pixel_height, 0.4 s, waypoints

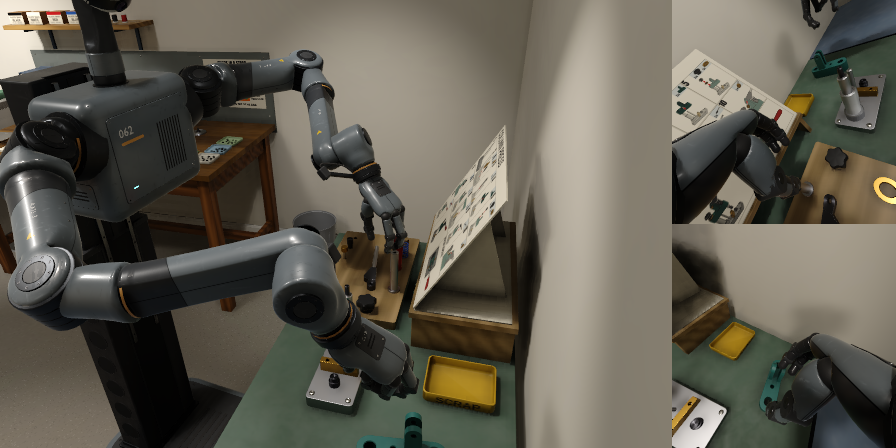R 30 535 516, -12 93 36, 94 22 -27, 52, tips 17 13 124, 27 81 125, 6 81 124, -13 40 66. L 76 563 935, 1 100 1, -62 0 79, 47, tips 16 -15 124, 26 -79 125, 6 -79 124, -13 -40 67. Base. Camera 742, -2 48 87, 100 4 0

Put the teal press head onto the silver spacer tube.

R381370211487550513501t500500500i500500500m500500500 L379239178500501500501t500500500i500500500m500500500r500500500
